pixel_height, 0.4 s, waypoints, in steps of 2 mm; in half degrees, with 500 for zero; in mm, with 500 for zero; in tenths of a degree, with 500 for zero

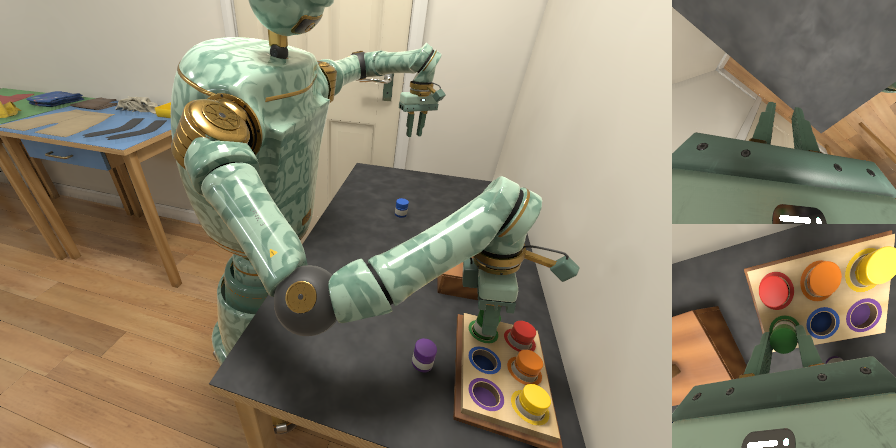R 260 438 366, 15 99 -5, -30 0 -95, 33. L 257 349 1044, -1 100 1, -98 -1 -21, 24. Base. Camera 1298, 1 56 83, 100 -1 0

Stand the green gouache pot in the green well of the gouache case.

R486319427500500500496 L413131475 B500500500
